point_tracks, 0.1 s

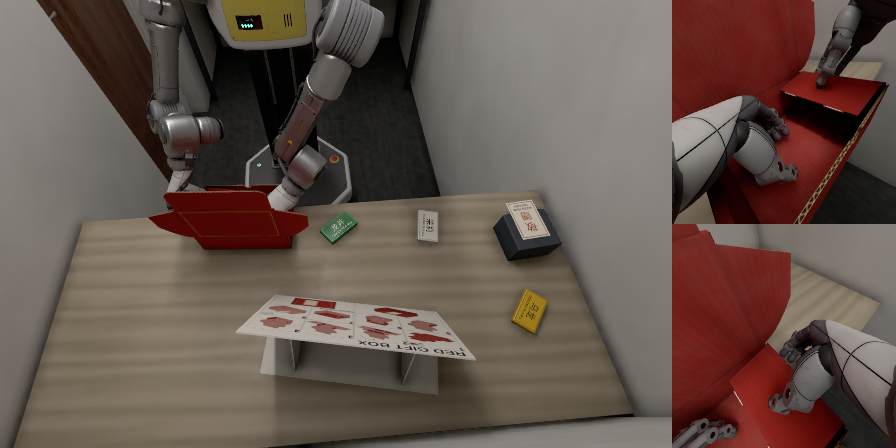R -360 -16 947, 49 64 59, -81 58 4, 63, tips 12 10 134, 25 90 135, 6 89 135, -11 90 131. L -216 -14 1010, -42 33 85, 46 -72 51, 49, tips 13 -19 134, 25 -83 135, 6 -84 135, -11 -85 131. Base. Camera 899, -1 -48 -88
0: (168.2, 185.9, 0.876)
1: (214.7, 208.2, 0.945)
2: (190.1, 226.1, 0.948)
3: (0.012, 0.010, 0.134)
4: (0.025, 0.090, 0.135)
5: (0.006, 0.089, 0.135)
6: (-0.011, 0.090, 0.131)
10: (271.2, 202.1, 0.909)
11: (267.0, 209.7, 1.028)
12: (253.4, 226.7, 0.993)
13: (0.013, -0.019, 0.134)
14: (0.025, -0.083, 0.135)
15: (0.006, -0.084, 0.135)
16: (-0.011, -0.085, 0.131)
base: (0.000, 0.000, 0.000)

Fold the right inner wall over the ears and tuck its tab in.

0: (174.8, 189.4, 0.871)
1: (214.8, 214.3, 0.953)
2: (194.0, 225.6, 0.955)
3: (0.013, 0.027, 0.132)
4: (0.024, 0.081, 0.135)
5: (0.006, 0.085, 0.135)
6: (-0.011, 0.086, 0.131)
10: (272.2, 204.1, 0.922)
11: (267.4, 211.8, 1.040)
12: (253.7, 228.6, 1.003)
13: (0.013, -0.017, 0.134)
15: (0.006, -0.084, 0.136)
16: (-0.011, -0.083, 0.131)
